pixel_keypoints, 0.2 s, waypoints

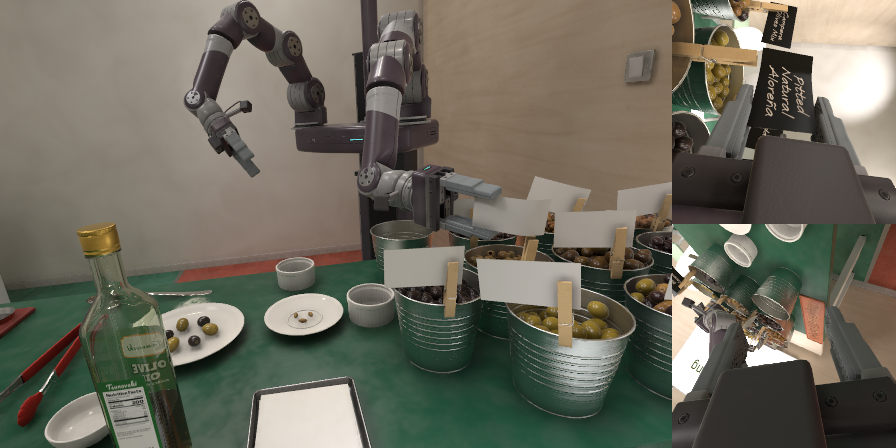R -214 -151 915, 64 74 -22, -3 31 95, 74. L 222 -17 535, 64 28 -72, -13 -88 -46, 56. Camera 376, -7 -95 -29

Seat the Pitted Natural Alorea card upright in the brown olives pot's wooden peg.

R386360500410395500417421500 L584471515649469520647532514
